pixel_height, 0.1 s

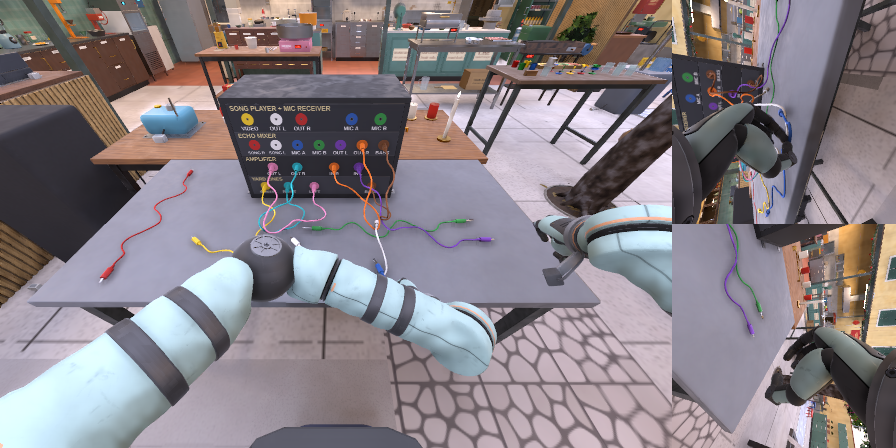R 429 353 279, 53 85 7, -4 -5 100, 14, tips 14 21 91, 14 58 92, 5 37 62. L 110 479 226, -52 84 15, -20 5 -98, 0, tips 15 -33 91, 16 -44 92, 6 -38 53. Base. Head 0 35. Camera 520, 0 71 70, 100 0 0

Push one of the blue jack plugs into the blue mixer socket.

R550247167500500500499t500500500i501500500m500500500 L398303040500504499500t501493496i501506496m500500500 B500500500 E499500
